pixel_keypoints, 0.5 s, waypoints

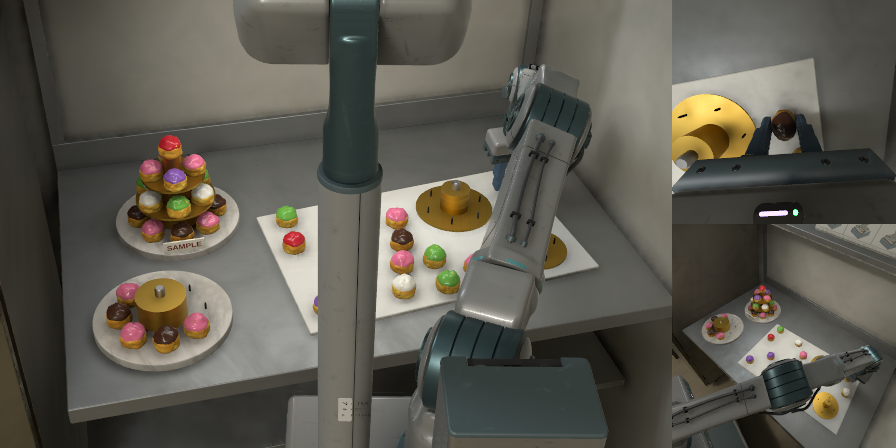R 321 -79 1808, -5 68 73, 97 -14 20, 32. Camera 1068, 1 -79 -61

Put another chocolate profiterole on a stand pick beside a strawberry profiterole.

R641332458619412460643406459
